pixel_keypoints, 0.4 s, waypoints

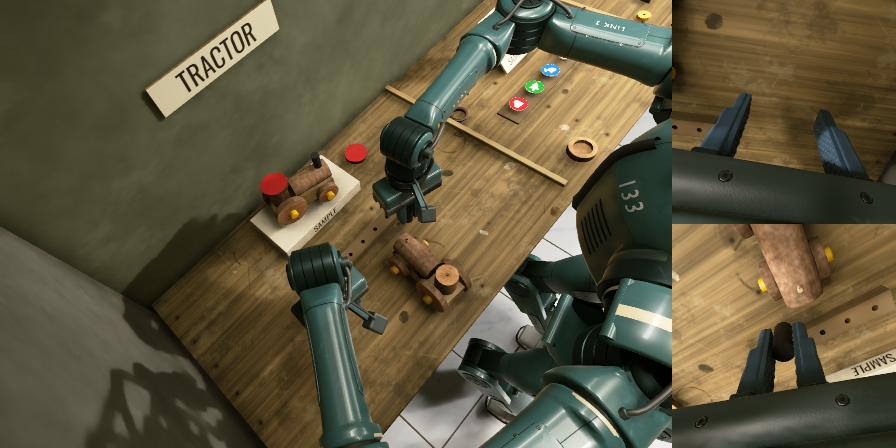R 136 -20 792, 16 48 86, -86 50 -12, 17. L 6 158 709, 15 48 87, -75 63 -22, 58. Base. Camera 827, -16 -48 -86

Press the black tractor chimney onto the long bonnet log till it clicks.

R569434495575484494566491497
